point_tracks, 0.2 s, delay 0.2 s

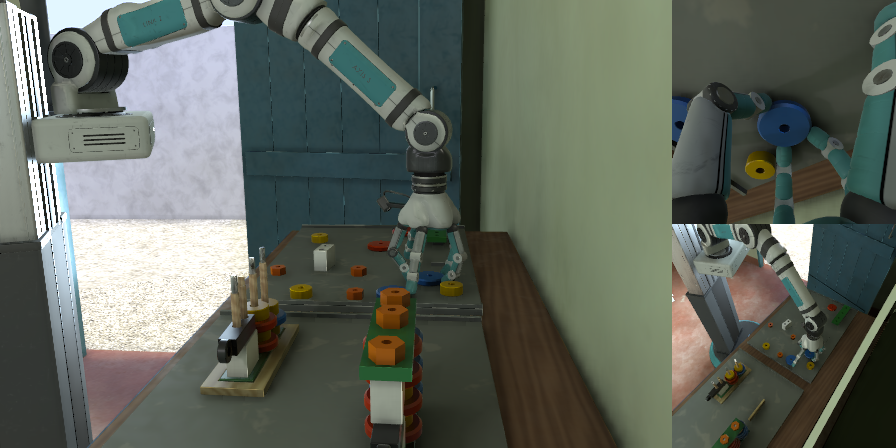R 165 89 1108, 3 98 22, 100 -1 -10, 52, tips 0 -34 146, 106 -34 135, 20 28 146, -20 27 146, -106 -35 135. Base. Camera 358, -3 -98 -22
0: (428.2, 206.9, 1.082)
1: (407.9, 273.5, 1.112)
2: (448.7, 273.3, 1.105)
3: (0.000, -0.034, 0.146)
4: (0.106, -0.034, 0.135)
5: (0.020, 0.028, 0.146)
6: (-0.020, 0.027, 0.146)
7: (-0.106, -0.035, 0.135)
base: (0.000, 0.000, 0.000)

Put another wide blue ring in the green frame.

0: (419.3, 185.7, 1.058)
1: (403.0, 254.4, 1.086)
2: (436.0, 254.2, 1.081)
3: (0.000, -0.028, 0.144)
4: (0.097, -0.031, 0.142)
5: (0.016, 0.022, 0.144)
6: (-0.016, 0.023, 0.144)
7: (-0.097, -0.032, 0.141)
